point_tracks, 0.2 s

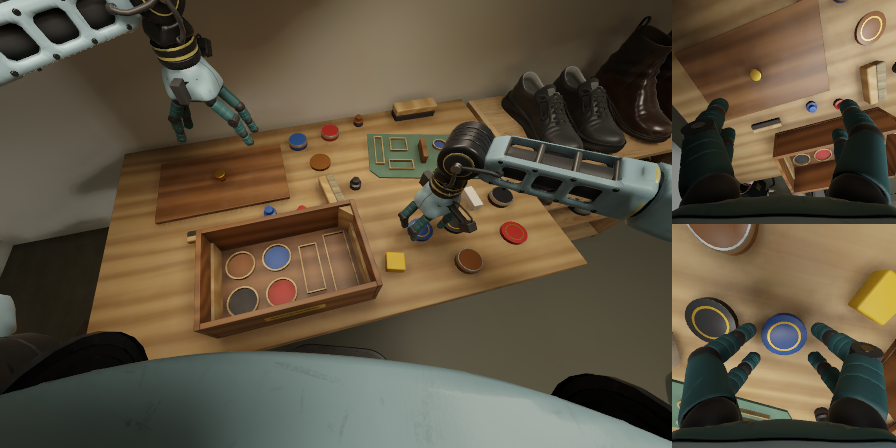R 198 -1 594, 0 50 87, -90 37 -22, 56, tips 19 -37 131, 19 36 131, -19 36 131, -19 -36 131. L -232 -182 511, 0 50 87, 100 7 -4, 112, tips 19 66 131, 19 -66 131, -19 -66 131, -19 66 131. Base. Camera 1347, 0 -50 -87
0: (441.2, 190.4, 0.490)
1: (436.3, 216.5, 0.602)
2: (408.4, 229.0, 0.585)
3: (0.019, -0.037, 0.131)
4: (0.019, 0.036, 0.131)
5: (-0.019, 0.036, 0.131)
6: (-0.019, -0.036, 0.131)
10: (185.4, 67.4, 0.407)
11: (249.3, 131.6, 0.508)
12: (183.1, 128.0, 0.514)
13: (0.019, 0.066, 0.131)
14: (0.019, -0.066, 0.131)
15: (-0.019, -0.066, 0.131)
16: (-0.019, 0.066, 0.131)
base: (0.000, 0.000, 0.000)

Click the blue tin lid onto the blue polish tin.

0: (441.0, 190.8, 0.491)
1: (436.3, 216.7, 0.603)
2: (408.1, 229.4, 0.586)
10: (185.4, 67.4, 0.406)
11: (249.3, 131.6, 0.508)
12: (183.2, 128.1, 0.513)
